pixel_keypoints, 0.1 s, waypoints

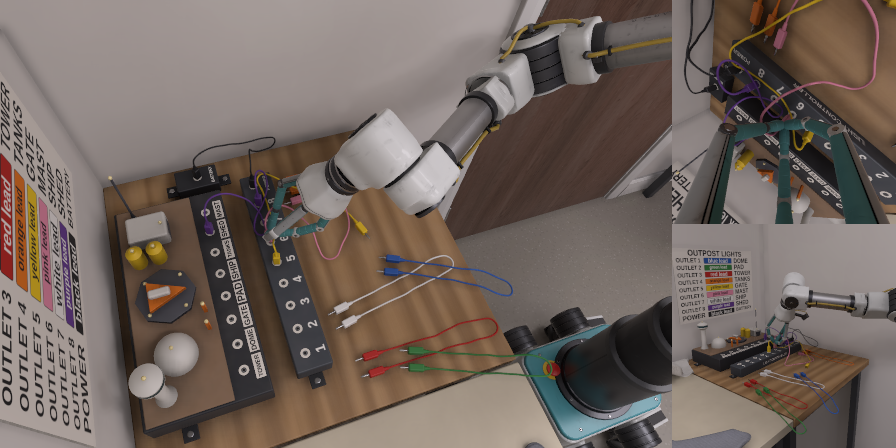R -108 11 829, -57 37 73, 33 92 -22, 0, tips 0 -6 199, 5 3 199, -5 4 199. Base. Camera 802, 5 -51 -86

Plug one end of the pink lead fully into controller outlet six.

R474467508436503507439518507t500506498i495497497m508495497 B500500500
